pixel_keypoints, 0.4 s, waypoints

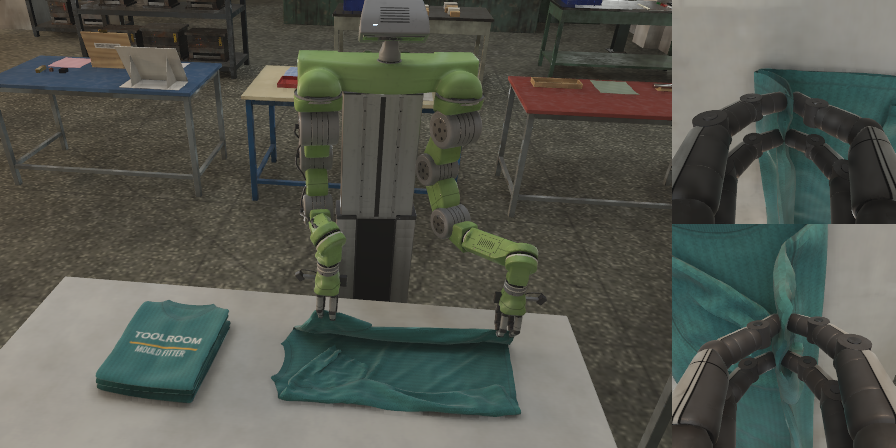R -24 254 1592, -2 85 52, 11 -52 85, 0, tips 18 -7 147, 18 9 147, -18 3 147, -18 -13 146. L 485 308 1596, -2 86 51, -11 51 -85, 0, tips 18 10 143, 18 -5 142, -18 -7 142, -18 8 143. Base. Camera 1160, 1 -86 -51

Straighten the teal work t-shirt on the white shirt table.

R489600484488654484489647484t500537472i500452460m500454457r500547465 L675621490668676488666666493t500473483i500536474m500538472r500462473 B500500500
